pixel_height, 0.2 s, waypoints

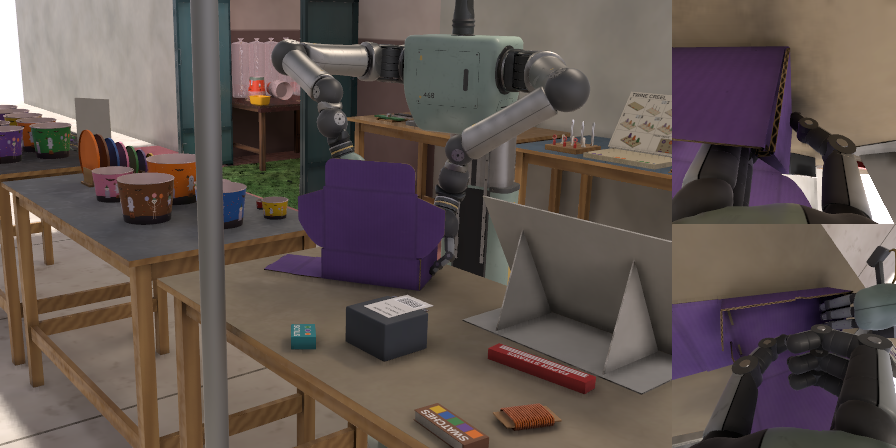R 76 478 1955, 35 91 -21, 88 -40 -26, 0, tips 0 0 145, 23 11 108, 0 12 108, -23 11 108. L 228 593 1848, -29 86 -41, 88 7 -48, 3, tips 0 14 143, 23 -9 146, 0 -7 147, -23 -5 147. Base. Camera 625, 0 25 97, 100 -1 0

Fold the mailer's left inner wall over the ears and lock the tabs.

R352210136512505511500t500500500i500500500m500500500r500500500 L428268033500511500497t500472484i500516493m500518491r500516492 B500500500
